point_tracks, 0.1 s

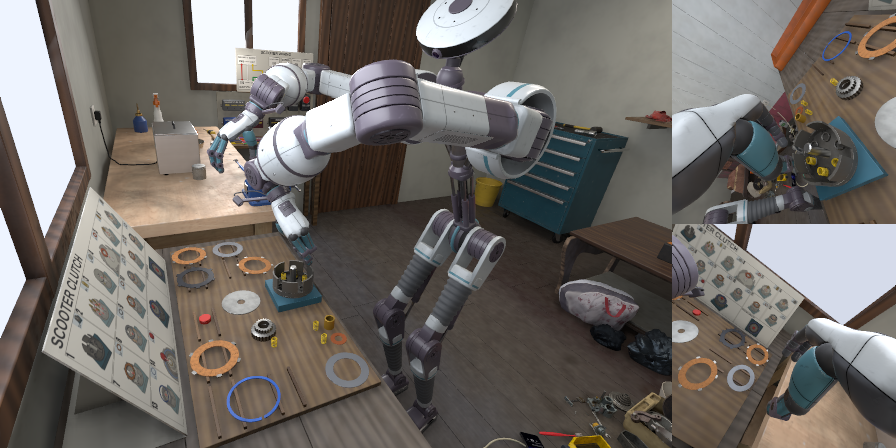R -317 -187 1154, -7 90 43, -85 17 -51, 86, tips 22 5 153, 30 111 155, 6 112 154. L -84 87 977, 30 80 52, -50 -33 80, 9, tips 22 -38 153, 23 -78 154, 9 -56 83. Base. Camera 647, 8 -90 -44
0: (234.1, 126.1, 1.103)
1: (251.8, 162.8, 1.181)
2: (219.1, 165.8, 1.127)
3: (0.022, 0.005, 0.153)
4: (0.030, 0.111, 0.155)
5: (0.006, 0.112, 0.154)
10: (287.8, 219.3, 0.914)
11: (301.8, 252.9, 0.988)
12: (306.4, 257.2, 0.965)
13: (0.022, -0.038, 0.153)
14: (0.023, -0.078, 0.154)
15: (0.009, -0.056, 0.083)
base: (0.000, 0.000, 0.000)

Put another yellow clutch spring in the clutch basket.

0: (233.9, 126.3, 1.103)
1: (251.7, 163.0, 1.181)
2: (218.9, 166.1, 1.127)
10: (283.6, 220.0, 0.896)
11: (299.6, 255.3, 0.965)
12: (302.9, 260.1, 0.939)
13: (0.022, -0.037, 0.153)
14: (0.023, -0.080, 0.154)
15: (0.009, -0.055, 0.090)
